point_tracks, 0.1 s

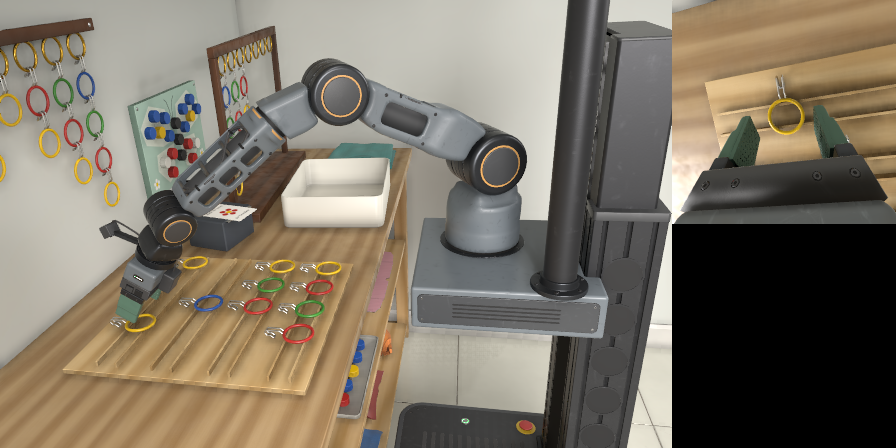R -352 137 1014, -43 78 45, 21 -40 89, 67. Base. Camera 580, -7 -91 -40
0: (157.4, 248.7, 0.959)
1: (125.2, 313.0, 0.975)
2: (150.7, 287.4, 1.053)
base: (0.000, 0.000, 0.000)

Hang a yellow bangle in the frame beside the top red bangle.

0: (157.6, 249.8, 0.959)
1: (125.2, 314.0, 0.975)
2: (150.7, 288.5, 1.053)
